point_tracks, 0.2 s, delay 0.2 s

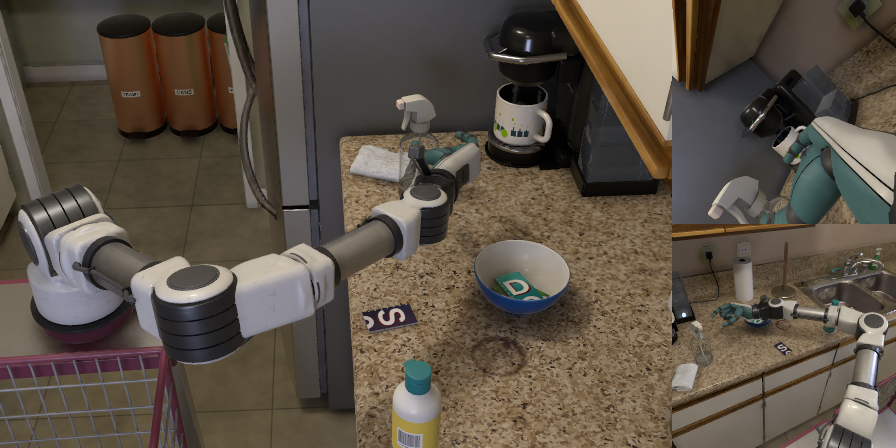R 175 -141 1440, -29 -43 85, 95 -22 22, 43, tips 15 7 124, 15 86 125, 6 43 74, -10 40 66. Camera 951, -3 -79 -61
0: (468.5, 166.8, 1.338)
1: (421.1, 143.8, 1.433)
2: (455.4, 136.5, 1.447)
3: (0.015, 0.007, 0.124)
4: (0.015, 0.086, 0.125)
5: (0.006, 0.043, 0.074)
6: (-0.010, 0.040, 0.066)

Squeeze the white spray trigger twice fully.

done
